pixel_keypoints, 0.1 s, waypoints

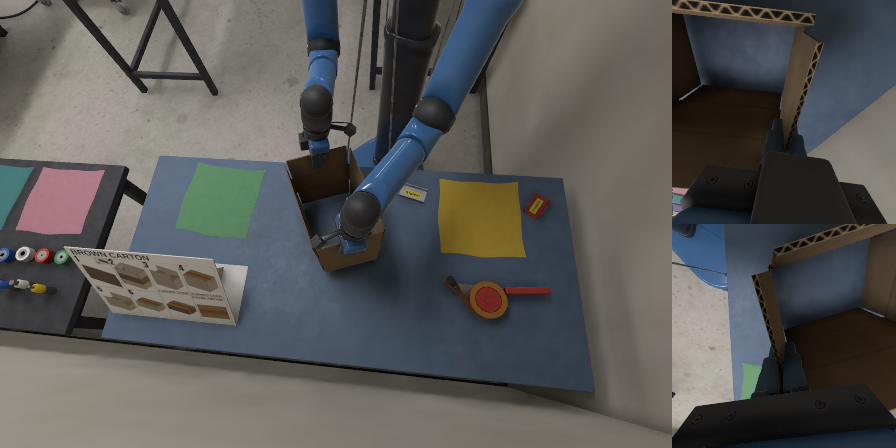R -56 -180 948, -5 45 89, 24 87 -42, 7. L 20 60 856, -14 39 91, 25 90 -35, 7. Base. Camera 1067, -6 -34 -94

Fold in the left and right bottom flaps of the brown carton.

R481363501480403499481410503 L514508501507539502505529499 B500500500
